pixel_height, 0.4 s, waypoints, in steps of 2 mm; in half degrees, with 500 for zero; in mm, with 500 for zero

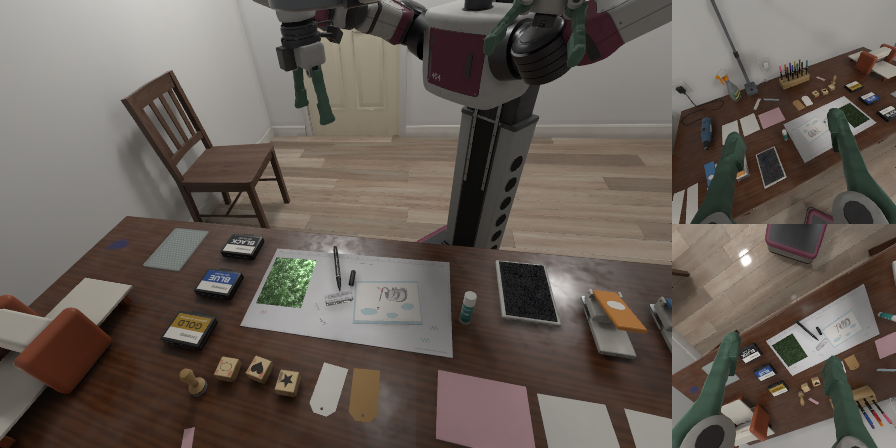R -78 252 639, 0 100 0, 50 0 -86, 100. L 268 158 524, -49 50 -71, -85 -12 51, 100. Camera 1347, -9 66 75, 99 13 0

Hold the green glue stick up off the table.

R312108547 L472110567500527498500
